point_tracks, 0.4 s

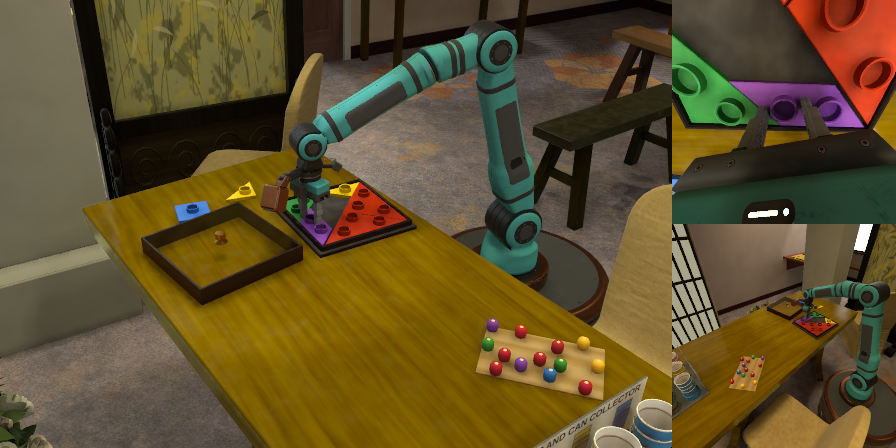R -69 -20 1992, 2 86 51, 70 36 -62, 45. Base. Camera 1041, 0 -86 -51
0: (308.3, 176.7, 1.931)
1: (301.8, 211.7, 2.012)
2: (318.0, 220.0, 1.972)
base: (0.000, 0.000, 0.000)

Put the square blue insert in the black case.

0: (308.2, 171.8, 1.924)
1: (301.6, 207.2, 2.005)
2: (317.9, 215.4, 1.964)
